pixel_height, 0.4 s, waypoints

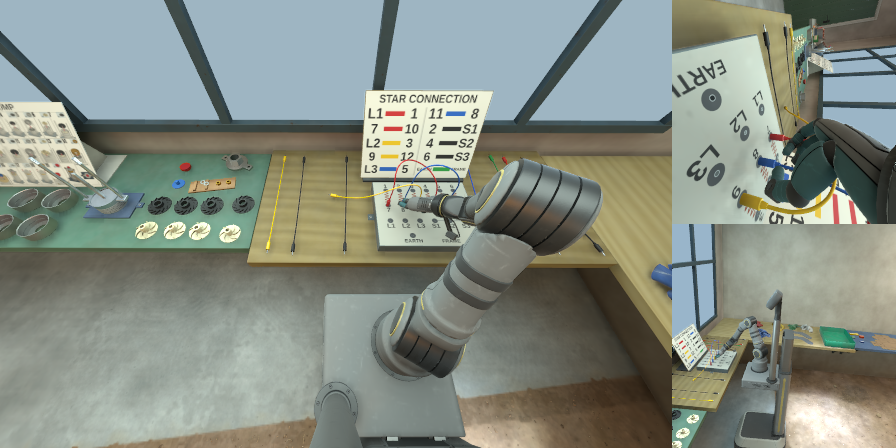R 244 583 450, 7 77 64, -98 -7 19, 10, tips 14 24 90, 15 55 91, 5 36 62. Base. Head 0 57. Camera 665, 0 84 54, 100 0 0

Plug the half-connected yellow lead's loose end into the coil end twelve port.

R386205079473545518500t500500500i500500500m500500500 B500500500 E499500
